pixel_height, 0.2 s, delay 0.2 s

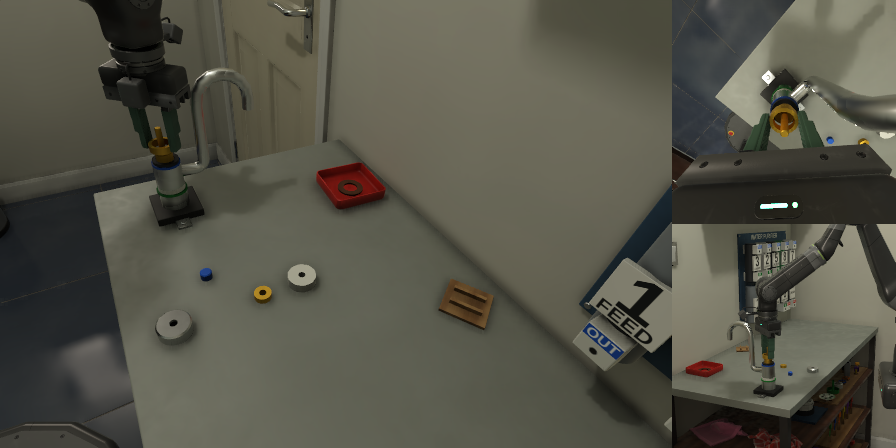R -262 340 570, 0 100 0, 99 0 -15, 37. Base. Camera 481, 5 66 75, 100 -7 0

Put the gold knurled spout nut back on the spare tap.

R162148126500500500490 B500500500
